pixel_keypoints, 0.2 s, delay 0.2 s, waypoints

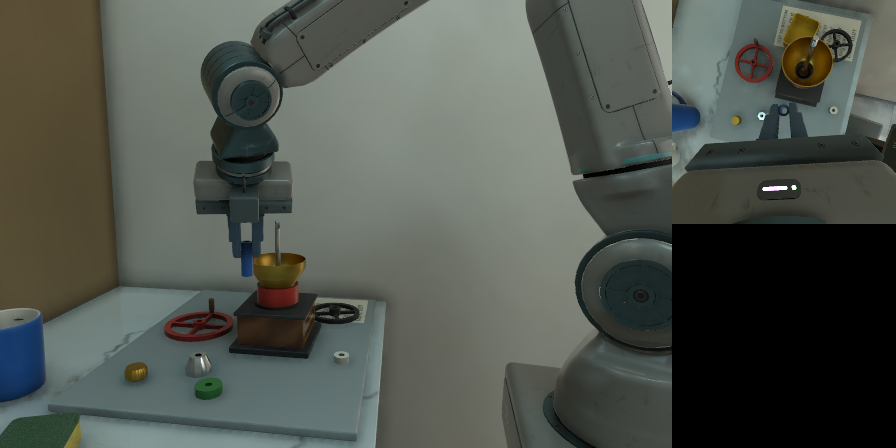R -119 30 602, -10 77 63, 98 -2 18, 14. Camera 316, 1 -99 -17

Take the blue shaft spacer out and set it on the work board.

R409551532404645530418644526
